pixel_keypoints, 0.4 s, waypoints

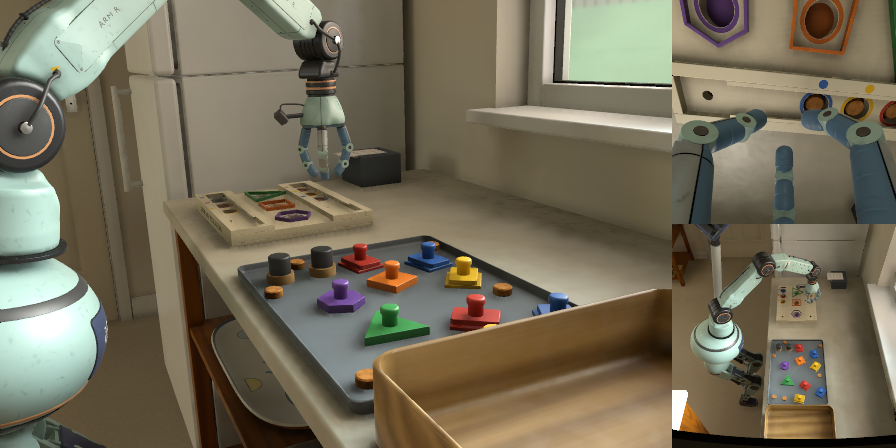R -21 -108 1304, 5 96 26, 3 -26 96, 37, tips 0 -27 147, 23 14 147, -23 13 147. Base. Camera 321, -5 -96 -26

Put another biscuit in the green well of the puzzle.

R520335390518440388527430395t500500500i501501500m500500500 B500500500
